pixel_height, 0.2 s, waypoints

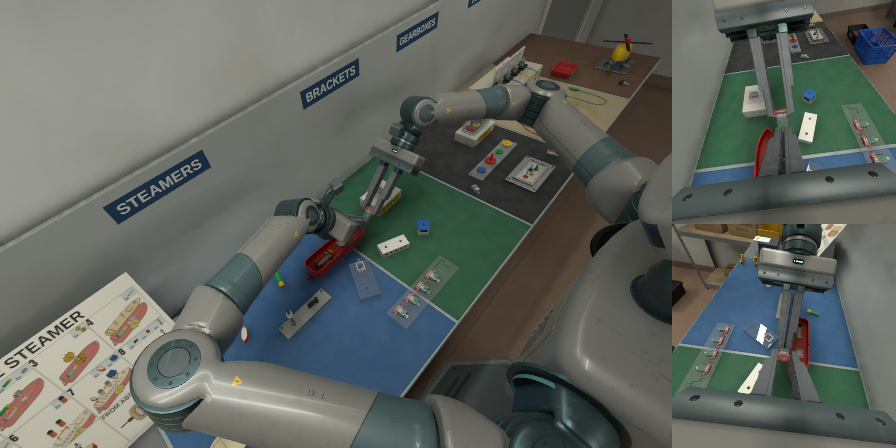R 25 641 596, -49 71 -51, -72 0 70, 23. L -3 668 567, 49 71 50, 72 0 -70, 5. Base. Camera 786, -8 76 65, 99 11 0

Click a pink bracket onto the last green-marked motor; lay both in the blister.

R370206145500500500477 L361221119500500500496 B500500500
